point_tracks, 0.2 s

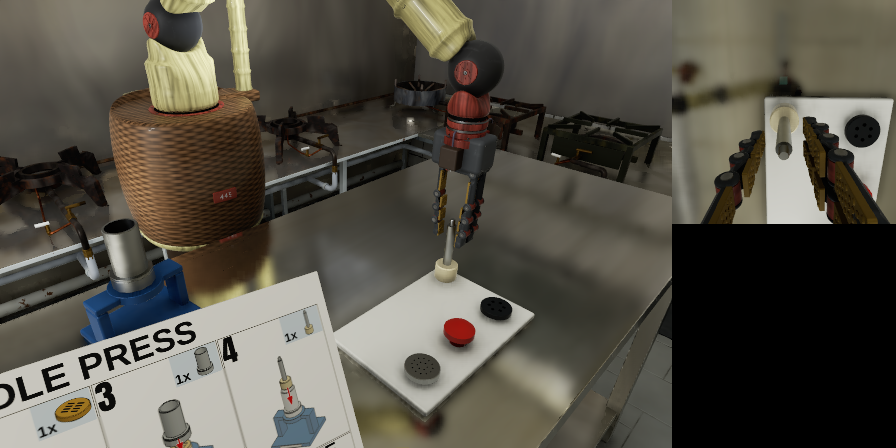R 210 8 806, 0 88 48, 70 34 -62, 40. Base. Camera 518, -1 -88 -48
0: (459.9, 165.3, 0.748)
1: (436.7, 221.8, 0.825)
2: (465.6, 233.4, 0.787)
base: (0.000, 0.000, 0.000)

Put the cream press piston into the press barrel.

0: (459.2, 166.0, 0.748)
1: (445.8, 226.0, 0.812)
2: (455.5, 229.9, 0.799)
